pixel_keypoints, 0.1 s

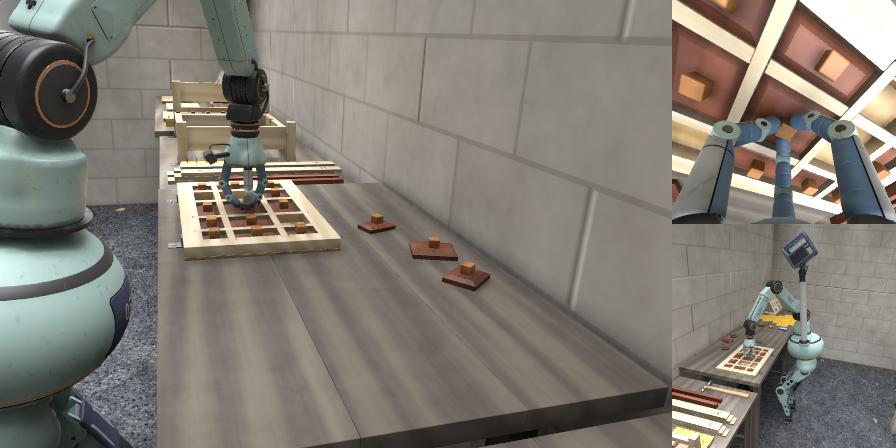R -198 -46 1228, -6 94 34, -29 -34 89, 15, tips 0 -13 143, 15 8 144, -14 7 144. Base. Camera 388, 4 -95 -32

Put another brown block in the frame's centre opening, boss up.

R409387501409470506408466495t500509495i471491481m529491480 B500500500
